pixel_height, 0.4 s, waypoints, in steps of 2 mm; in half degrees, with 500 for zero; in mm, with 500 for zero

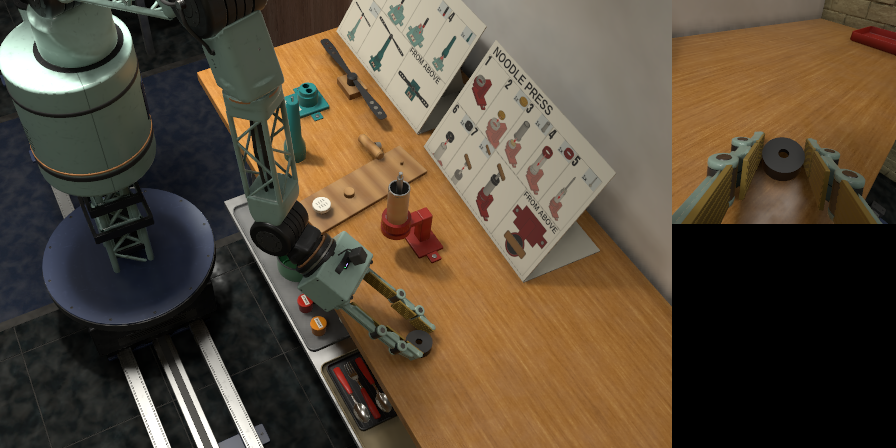R 153 1412 854, 75 55 -36, -43 -1 -90, 51. Camera 2241, 0 78 62, 100 0 0

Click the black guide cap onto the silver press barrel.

R414333417500500500487
